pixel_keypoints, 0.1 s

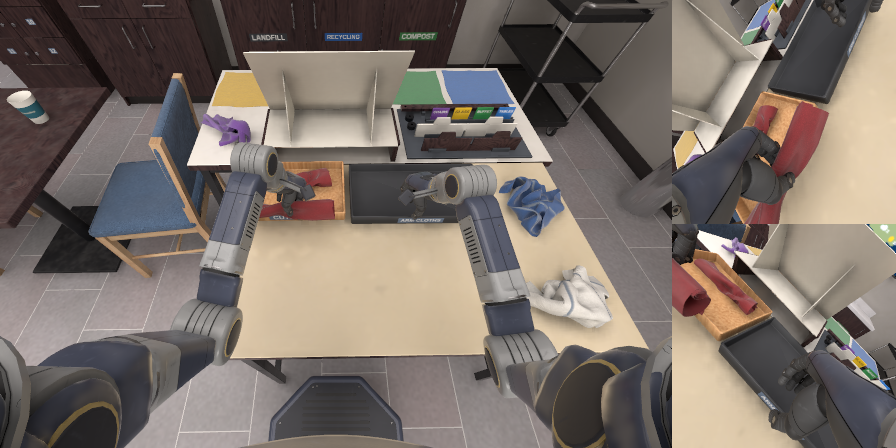R 193 -43 749, 0 56 83, -25 -80 54, 36, tips 15 22 124, 21 72 125, 4 72 126, -12 73 122, -28 75 109. L -115 -36 753, -16 67 73, -47 60 -65, 0, tips 17 -39 123, 21 -55 125, 4 -54 124, -13 -52 123, -28 -52 110. Base. Head 0 56. Camera 706, 0 -56 -83

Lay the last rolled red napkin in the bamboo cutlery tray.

R585425500577484503570463497t500500500i500499500m500500500r500500500l500500500 L458421505454479507456475500t500487495i499508497m500503499r500503499l500500500 B500500500
